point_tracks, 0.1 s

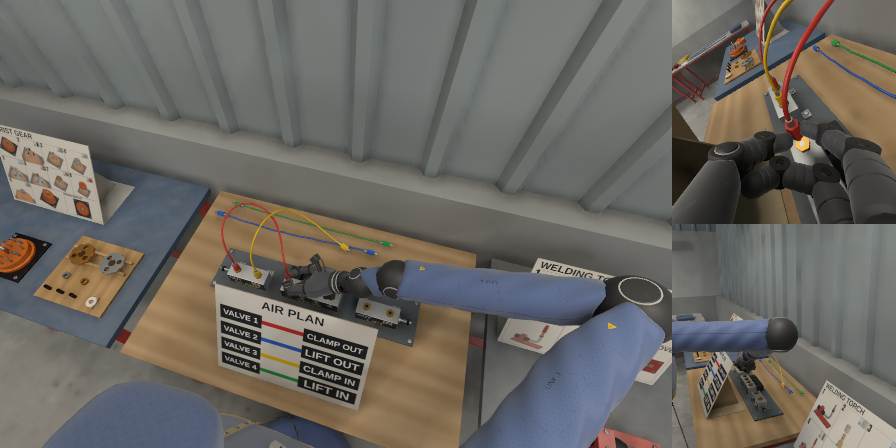R -139 174 1015, -77 11 63, 56 -36 75, 0, tips 0 0 168, 15 28 178, -15 -24 119. Base. Camera 1063, -1 -55 -84
0: (318.3, 281.4, 0.940)
1: (286.3, 283.1, 1.008)
2: (290.7, 279.8, 1.023)
3: (0.000, 0.000, 0.168)
4: (0.015, 0.028, 0.178)
5: (-0.015, -0.024, 0.119)
base: (0.000, 0.000, 0.000)

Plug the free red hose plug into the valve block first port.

0: (318.5, 285.0, 0.948)
1: (286.6, 285.1, 1.016)
2: (291.0, 281.6, 1.031)
3: (0.000, 0.017, 0.156)
4: (0.015, 0.004, 0.170)
5: (-0.015, -0.025, 0.119)
